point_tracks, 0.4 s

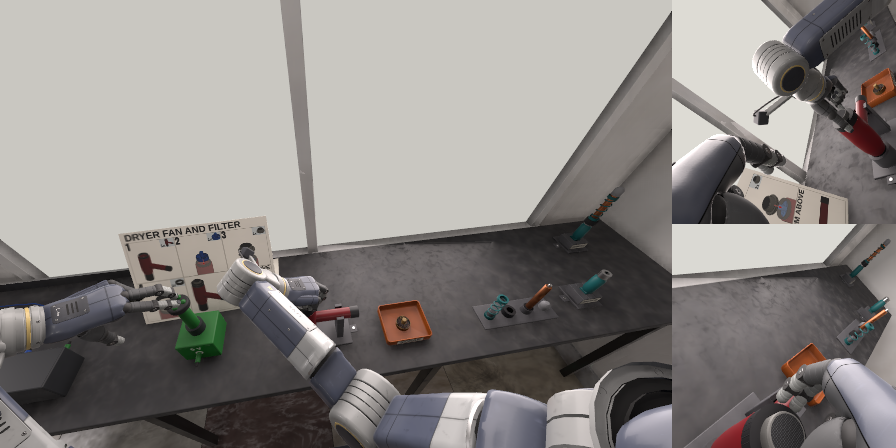R -84 210 679, 0 72 69, 87 -34 36, 68, tips 15 5 124, 24 88 125, 7 88 125, -10 43 59, -22 40 53. L -361 182 496, 17 44 88, -78 61 -16, 96, tips 15 12 123, 24 -105 125, 6 -106 125, -10 -41 66, -21 -39 60. Base. Camera 812, 0 -72 -69
0: (298.2, 276.7, 0.597)
1: (286.8, 311.5, 0.664)
2: (317.8, 296.1, 0.695)
3: (0.015, 0.005, 0.124)
4: (0.024, 0.088, 0.125)
5: (0.007, 0.088, 0.125)
6: (-0.010, 0.043, 0.059)
7: (-0.022, 0.040, 0.053)
10: (79.5, 309.5, 0.390)
11: (117.0, 339.6, 0.487)
12: (171.4, 298.8, 0.505)
13: (0.015, 0.012, 0.123)
14: (0.024, -0.105, 0.125)
15: (0.006, -0.106, 0.125)
16: (-0.010, -0.041, 0.066)
17: (-0.021, -0.039, 0.060)
base: (0.000, 0.000, 0.000)

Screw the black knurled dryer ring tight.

0: (297.6, 273.5, 0.588)
1: (281.6, 311.4, 0.651)
2: (321.6, 291.6, 0.691)
3: (0.015, -0.009, 0.123)
4: (0.024, 0.103, 0.125)
5: (0.007, 0.103, 0.125)
6: (-0.010, 0.041, 0.065)
7: (-0.021, 0.039, 0.060)
10: (79.5, 309.5, 0.390)
11: (117.0, 339.6, 0.487)
12: (171.5, 298.8, 0.505)
13: (0.015, 0.013, 0.123)
14: (0.024, -0.106, 0.125)
15: (0.006, -0.107, 0.125)
